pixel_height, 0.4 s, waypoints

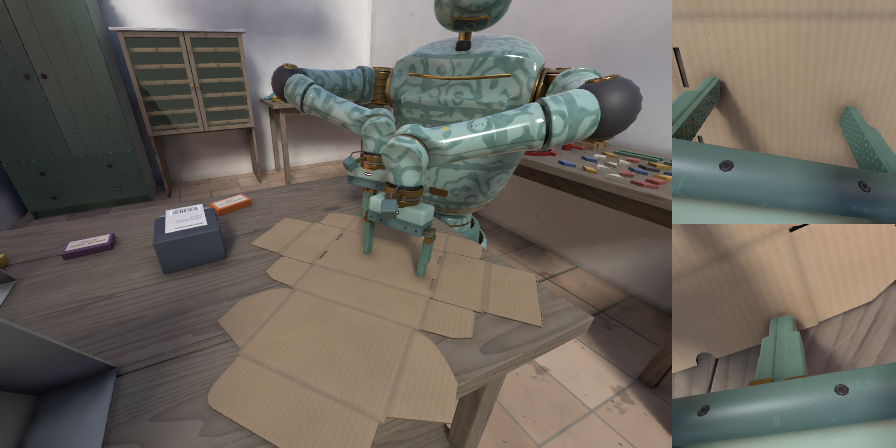R 74 348 685, -11 98 -15, -83 -1 55, 0. L 109 349 493, -7 99 -8, -77 0 63, 110. Base. Camera 365, -1 48 88, 100 1 0

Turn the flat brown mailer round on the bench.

R365215011502500500500 L380259014499499500501 B500500500
